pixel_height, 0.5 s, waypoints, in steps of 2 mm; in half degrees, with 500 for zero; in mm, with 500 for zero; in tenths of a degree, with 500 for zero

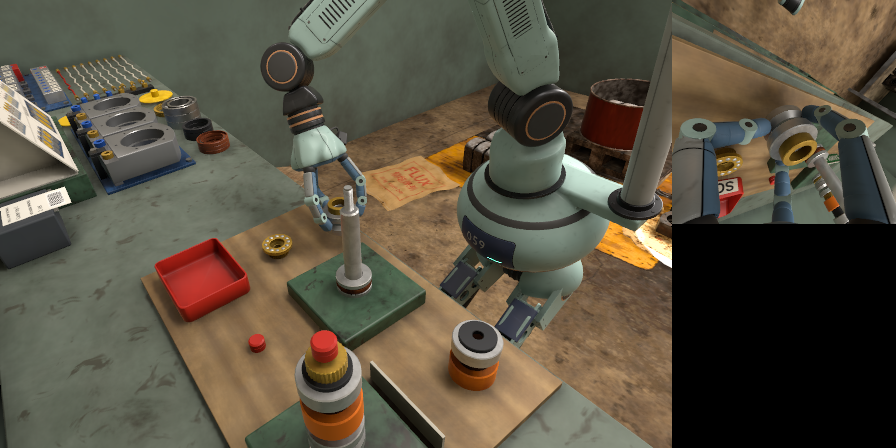R -29 441 623, 25 89 -38, 50 -46 -73, 48, tips 0 -24 135, 32 14 150, -33 16 150. Base. Camera 1365, -4 60 80, 100 7 0

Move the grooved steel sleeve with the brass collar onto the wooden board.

R337218454500500500485t500504498i480493494m519493495 B500500500
